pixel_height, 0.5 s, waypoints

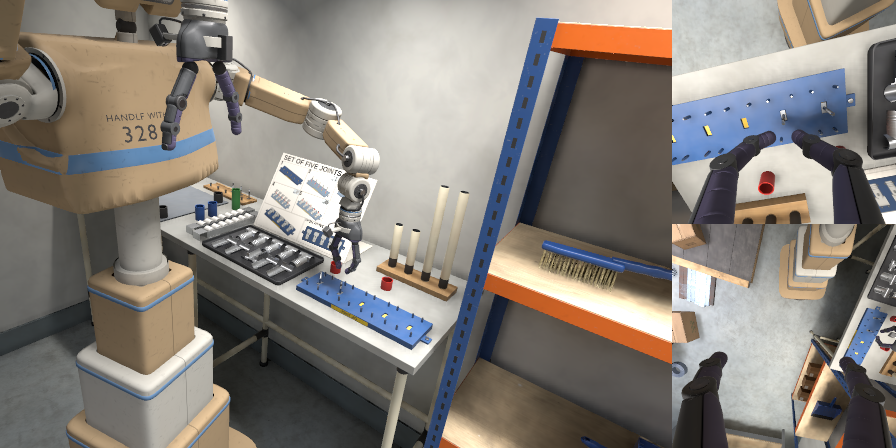R -176 138 622, 0 100 0, 40 0 92, 126, tips 0 -74 146, 0 74 147. L 81 568 1043, 0 100 0, -69 0 72, 17, tips 0 17 146, 0 -17 146. Base. Camera 670, 4 39 92, 99 -10 0

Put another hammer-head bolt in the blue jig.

R205131533500500500500 L342266102500500500499t500500500i500501500 B462510504
